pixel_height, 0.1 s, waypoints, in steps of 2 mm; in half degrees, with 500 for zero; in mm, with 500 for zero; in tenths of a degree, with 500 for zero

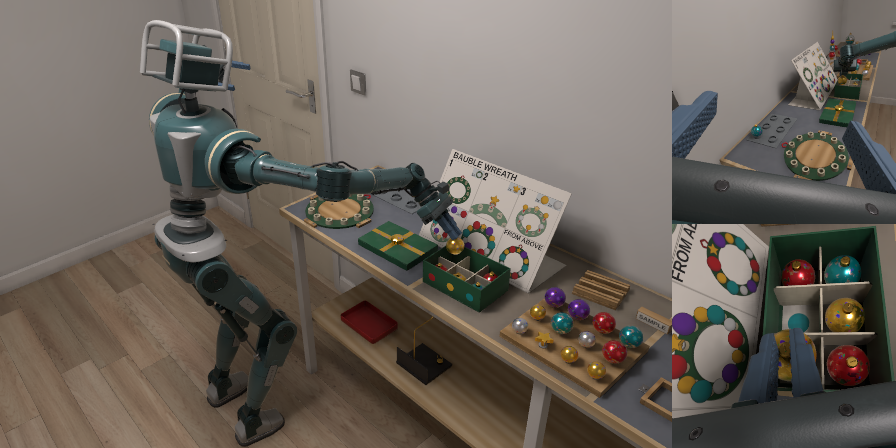R 288 959 1459, 56 72 -41, -59 0 -81, 12. L -383 662 2083, 92 7 -39, -39 32 -86, 110. Base. Camera 1915, -3 53 85, 100 6 0

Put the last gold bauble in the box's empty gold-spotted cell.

R454244458500500500498 L238076626 B500499500
